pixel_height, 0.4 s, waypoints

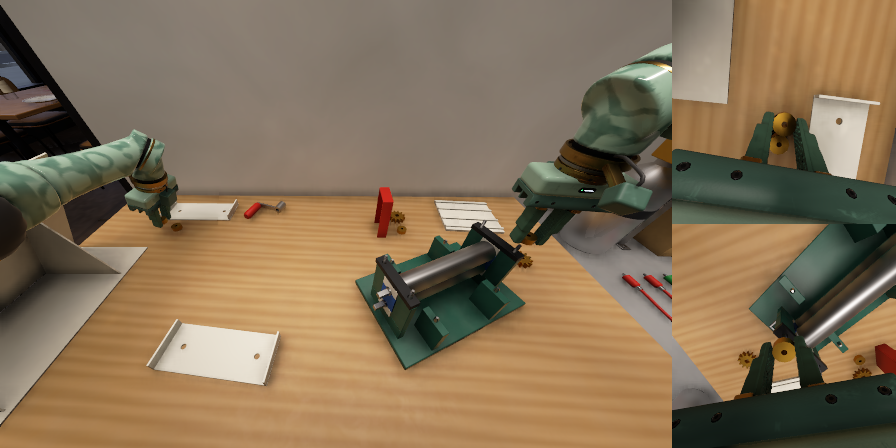R 325 268 266, 0 100 0, -99 0 13, 25. L -483 407 469, -32 95 5, 11 -2 99, 25. Base. Head 1 42. Camera 447, 0 67 74, 100 0 0

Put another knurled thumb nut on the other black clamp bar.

R528234180500501500492 L183222070510448486492 B500500499 E497500
